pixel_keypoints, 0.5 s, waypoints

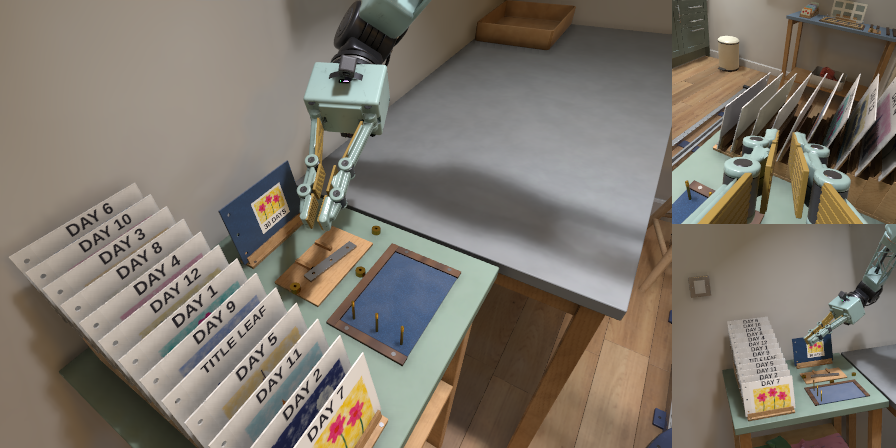R -25 -19 596, -22 90 -36, -96 -14 25, 13. Base. Camera 574, -7 -75 -66

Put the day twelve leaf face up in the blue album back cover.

R460442547424528522409522540 B500500500
